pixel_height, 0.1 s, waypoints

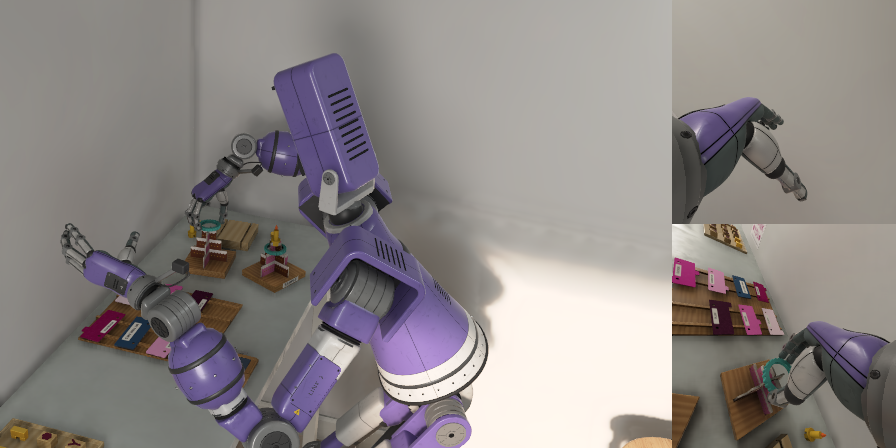R -251 1036 1923, 0 100 -1, -83 0 -55, 53, tips 15 11 125, 24 78 125, 6 79 125, -10 42 57. L -366 754 1324, -33 -17 93, 91 22 36, 96, tips 15 12 123, 21 -106 124, 4 -106 125, -13 -107 122. Base. Camera 1166, 4 47 88, 100 -8 0

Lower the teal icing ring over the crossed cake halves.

R208221131500500500486t500508500i500497500m500496499r500499501 L102233412 B499500500
